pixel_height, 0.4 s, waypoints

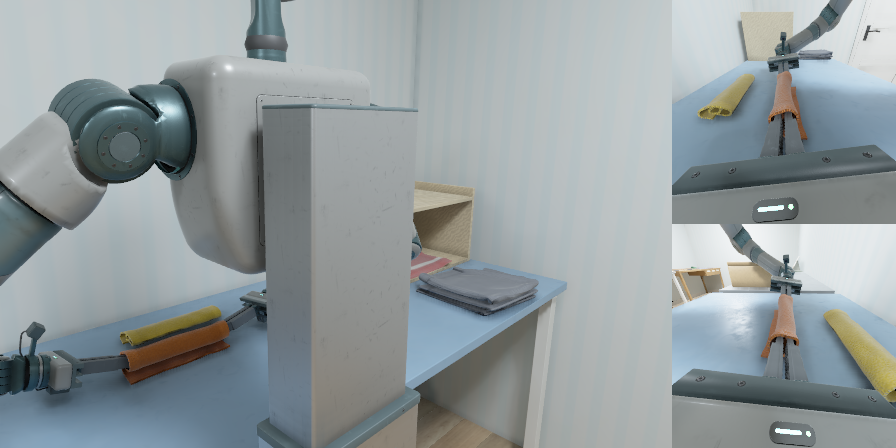R -293 529 1109, -67 24 -70, -69 14 71, 5. L -451 527 952, 69 24 69, 72 -14 -67, 5. Base. Camera 563, 0 22 98, 100 -1 0

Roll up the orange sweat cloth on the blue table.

R216330031503500503499 L128360031502499503499 B500500500
